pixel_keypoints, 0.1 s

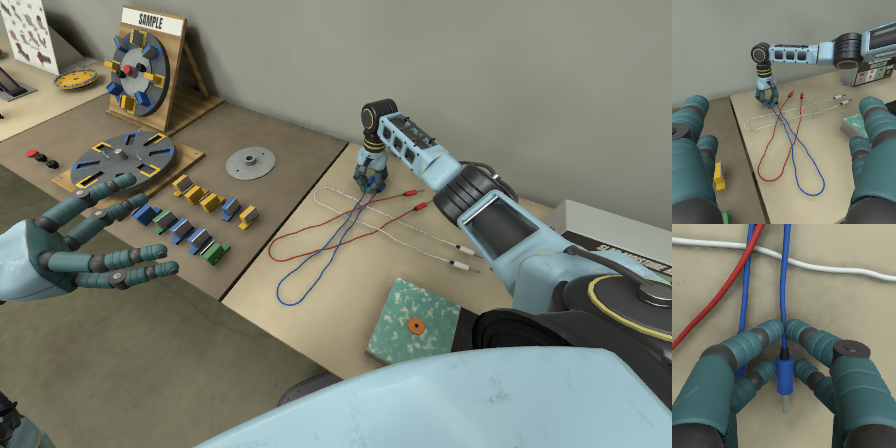R 101 -124 760, -2 62 78, -91 -34 25, 0, tips 19 -8 133, 19 8 133, -19 15 131, -19 -14 131. L -242 -1 307, 78 -40 48, 61 67 -43, 112, tips 19 66 131, 19 -66 131, -19 -66 131, -19 66 131. Base. Camera 562, 0 -58 -81

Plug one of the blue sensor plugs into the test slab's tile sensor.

R536390502534441501528438501t500534474i500454457m500456466r500544465 L174567501 B500500500
